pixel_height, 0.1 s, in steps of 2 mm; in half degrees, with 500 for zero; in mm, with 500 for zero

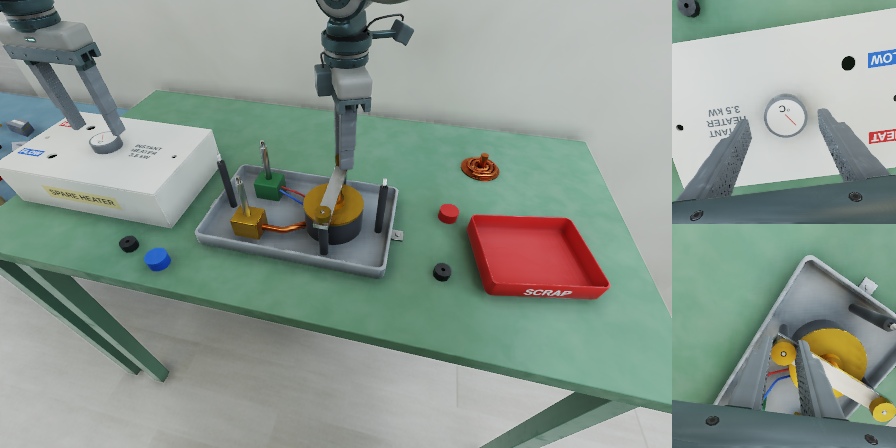R 15 353 494, 0 100 0, 18 0 -98, 26. L -444 324 553, 0 100 0, -97 0 23, 75. Camera 1280, 0 73 68, 100 0 0

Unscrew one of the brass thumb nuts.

R343156463500423500474 L095123478500500500500
